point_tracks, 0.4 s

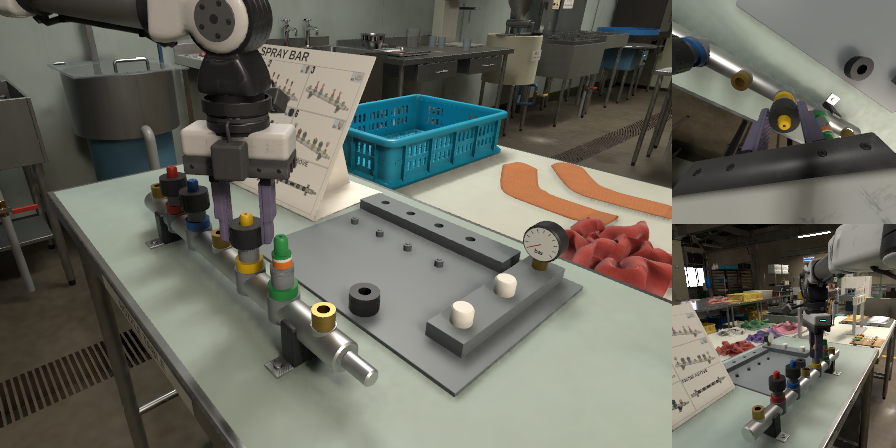R -103 7 518, -2 90 44, 99 6 -9, 37. Base. Camera 351, 1 -89 -45
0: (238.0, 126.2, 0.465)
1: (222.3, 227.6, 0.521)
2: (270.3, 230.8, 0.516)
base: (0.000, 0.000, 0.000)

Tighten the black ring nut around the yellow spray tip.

0: (237.6, 126.4, 0.465)
1: (240.6, 221.8, 0.536)
2: (251.4, 237.6, 0.501)
